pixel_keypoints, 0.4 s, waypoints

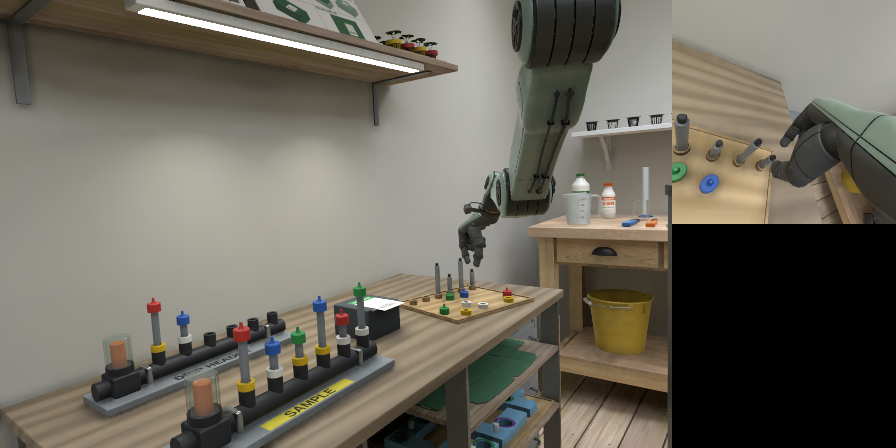R 416 109 1485, 5 99 13, -26 -11 96, 15, tips 19 32 148, 21 80 150, 8 52 89, -13 48 80. Base. Camera 378, -6 -99 -10

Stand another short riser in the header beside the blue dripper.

R633504501636562505632560499t501503499i501497500m500500499r500500500 B500500500
